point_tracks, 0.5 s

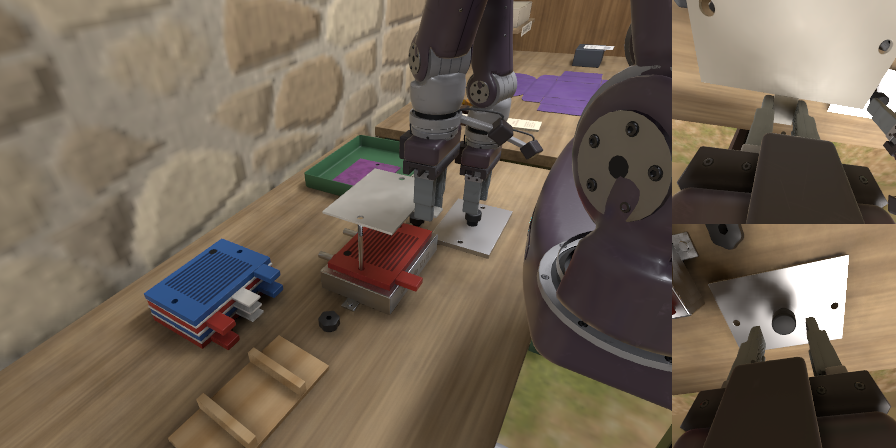R 279 -47 829, 7 83 55, 55 -49 68, 50. L 145 -27 647, 6 83 55, 55 -49 68, 25. Base. Camera 1324, -6 -83 -56
0: (482.4, 143.0, 0.763)
1: (468.8, 207.6, 0.805)
2: (480.0, 191.6, 0.853)
10: (433.0, 132.4, 0.581)
11: (433.3, 199.1, 0.662)
12: (421.8, 212.5, 0.632)
base: (0.000, 0.000, 0.000)

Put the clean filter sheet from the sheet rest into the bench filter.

0: (482.2, 143.0, 0.763)
1: (468.7, 207.5, 0.805)
2: (479.8, 191.6, 0.853)
10: (431.7, 140.4, 0.588)
11: (431.4, 206.1, 0.668)
12: (421.2, 218.2, 0.640)
